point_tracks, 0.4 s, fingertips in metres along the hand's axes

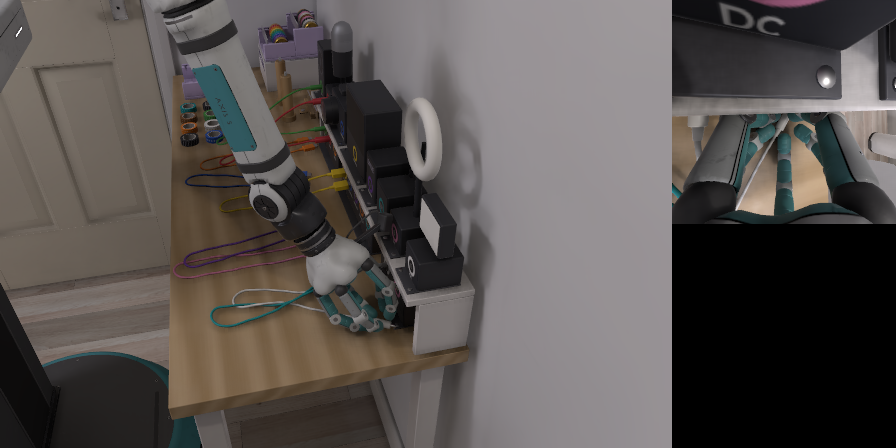R 63 143 907, 57 75 32, -55 64 -53, 25, tips 0 -21 146, 20 -6 147, 12 17 147, -11 17 146, -18 -7 146. Base. Camera 682, -2 -80 -60
0: (331.0, 257.8, 0.869)
1: (382.2, 303.5, 0.919)
2: (367.5, 324.5, 0.895)
3 thumb: (0.000, -0.021, 0.146)
4 index: (0.020, -0.006, 0.147)
5 middle: (0.012, 0.017, 0.147)
6 ring: (-0.011, 0.017, 0.146)
7 little: (-0.018, -0.007, 0.146)
base: (0.000, 0.000, 0.000)

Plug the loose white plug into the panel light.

0: (330.4, 260.5, 0.872)
1: (379.4, 308.8, 0.919)
2: (369.1, 323.6, 0.902)
3 thumb: (0.000, -0.016, 0.144)
4 index: (0.012, -0.004, 0.143)
5 middle: (0.008, 0.010, 0.143)
6 ring: (-0.009, 0.011, 0.143)
7 little: (-0.012, -0.004, 0.143)
